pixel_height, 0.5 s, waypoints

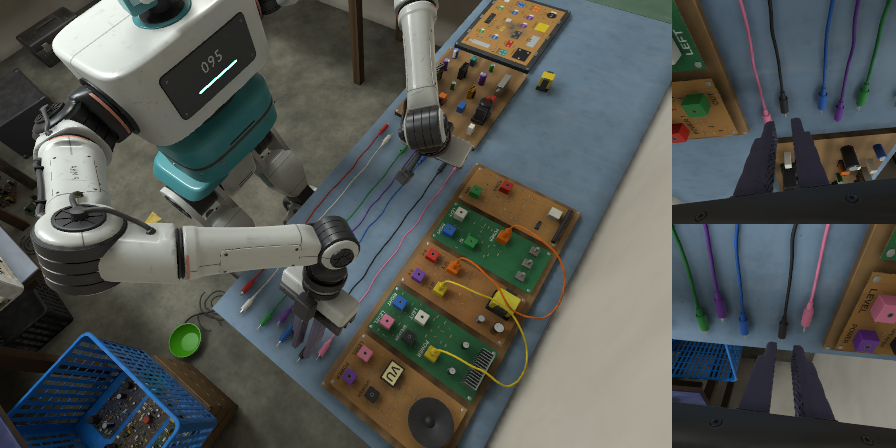R -127 687 100, -31 85 -42, 78 -3 -63, 18. L 185 683 511, 32 85 41, -82 3 58, 18. Base. Camera 745, -9 89 45, 100 10 0

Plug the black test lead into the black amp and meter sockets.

R305347015497497507500 L440166016507505498500 B500500500
